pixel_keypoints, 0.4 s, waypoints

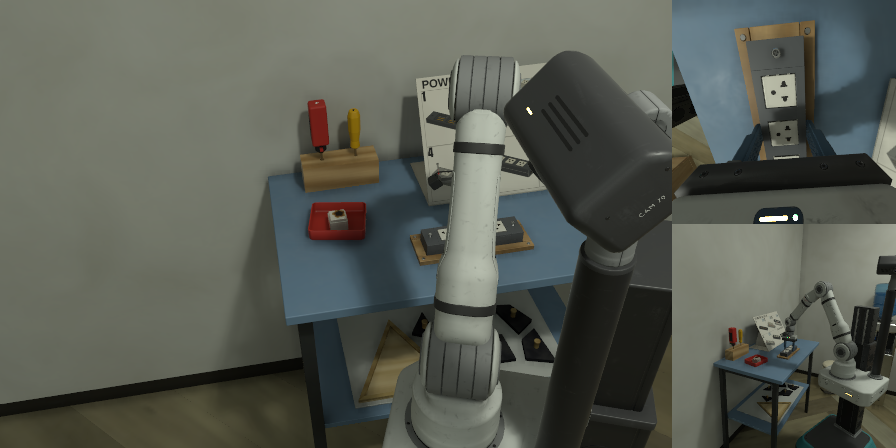R 299 18 1437, 6 78 62, -15 -60 78, 58. Base. Camera 958, -6 -78 -62

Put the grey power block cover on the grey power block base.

R637445501640530498627494504 B500500500
